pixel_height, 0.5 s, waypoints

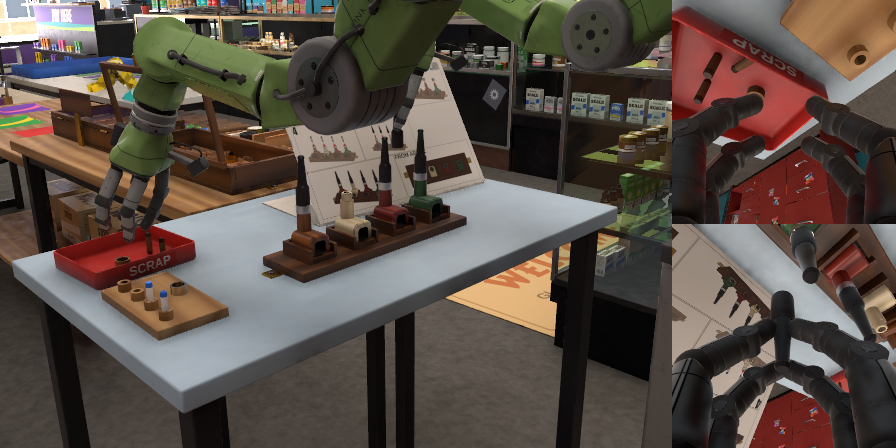R 82 217 1209, -34 94 3, -7 0 -100, 7, tips 19 -12 146, 18 11 146, -18 5 145, -18 -6 146. L -309 313 978, -36 93 9, -23 1 -97, 31, tips 18 24 147, 18 -24 147, -18 -23 147, -18 23 147. Base. Camera 401, -1 32 95, 100 3 0

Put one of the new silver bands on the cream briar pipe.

R388117185500500500493t500516492i501476488m500479488r500522488 L162244077499529499500t500500500i500500500m500499500r500501500 B500500500
